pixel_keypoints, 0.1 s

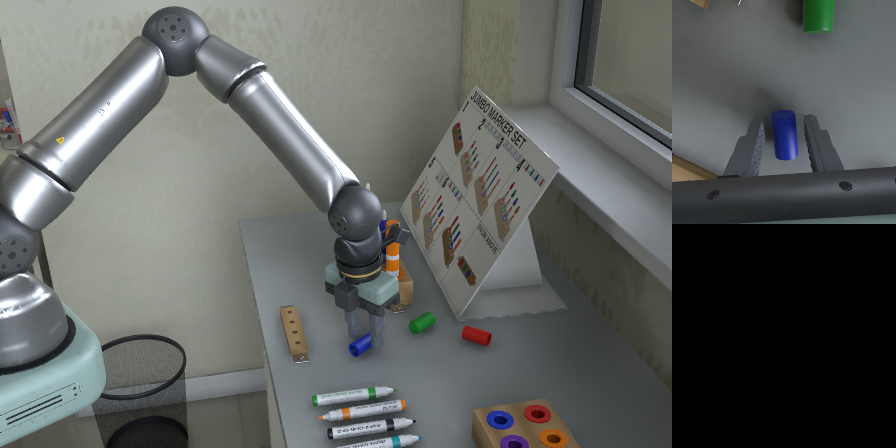R 47 173 1276, 9 85 52, 74 29 -61, 36. Base. Camera 763, -2 -89 -46

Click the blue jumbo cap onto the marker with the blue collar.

R523577504517659503542679503 B500500500
